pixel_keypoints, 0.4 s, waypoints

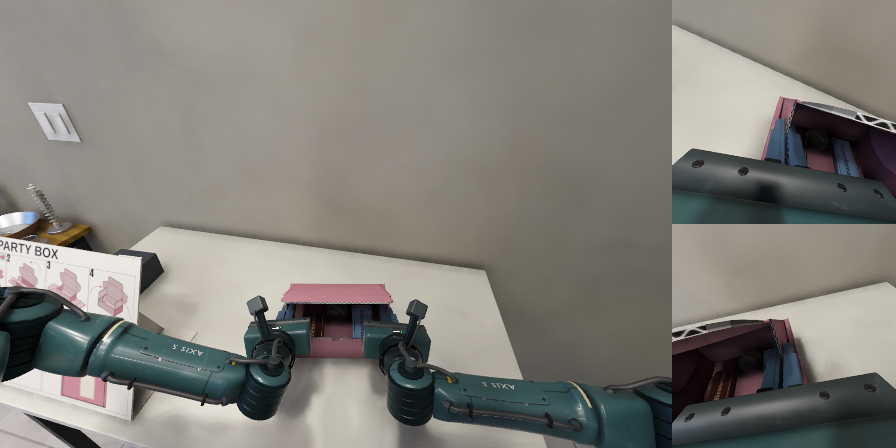R 106 190 576, 3 -18 98, 100 8 -1, 2. L -101 185 579, -1 -18 98, 100 -8 0, 2. Base. Camera 1360, 0 -84 -54

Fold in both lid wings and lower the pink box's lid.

R560695504545636500552636501 L441691509455632505448633505 B500500500
